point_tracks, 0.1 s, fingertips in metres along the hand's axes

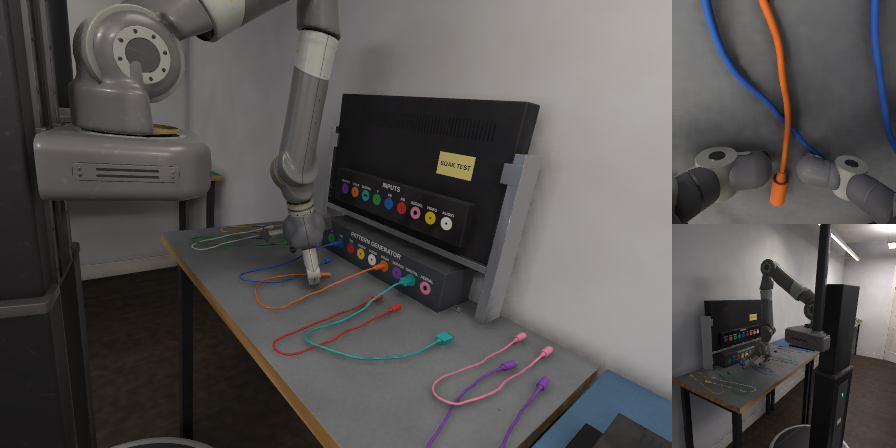R -61 126 909, 10 88 46, -22 -43 87, 17, tips 0 -21 157, 30 124 158, 0 19 160, -30 124 158. Base. Camera 391, 11 -95 -28
0: (303.8, 231.6, 0.853)
1: (311.7, 277.7, 0.893)
2: (309.3, 269.6, 0.925)
3 thumb: (0.000, -0.021, 0.157)
4 index: (0.030, 0.124, 0.158)
5 middle: (0.000, 0.019, 0.160)
6 ring: (-0.030, 0.124, 0.158)
base: (0.000, 0.000, 0.000)

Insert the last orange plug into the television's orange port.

0: (303.7, 232.2, 0.854)
1: (311.6, 278.1, 0.894)
2: (309.3, 270.1, 0.925)
3 thumb: (0.000, -0.020, 0.159)
4 index: (0.030, 0.124, 0.157)
5 middle: (0.000, 0.017, 0.160)
6 ring: (-0.030, 0.124, 0.157)
